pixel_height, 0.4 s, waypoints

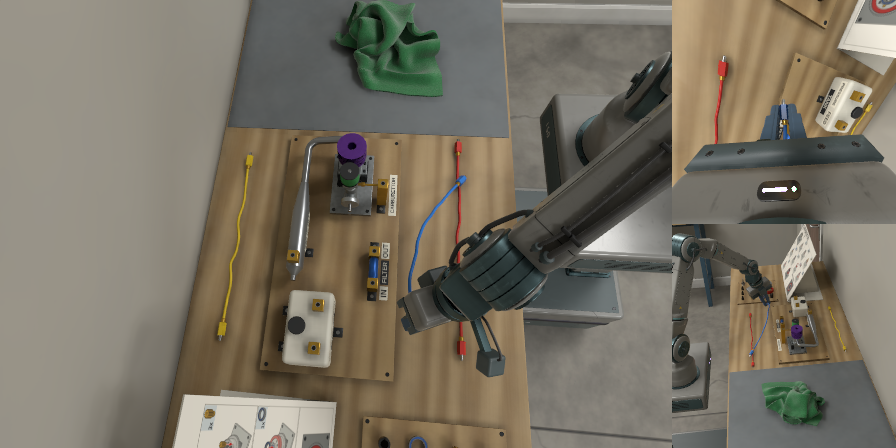R 79 670 95, -32 94 -10, -89 -34 -31, 12. Camera 759, -6 93 35, 100 6 0

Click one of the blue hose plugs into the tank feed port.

R361315107559487517488
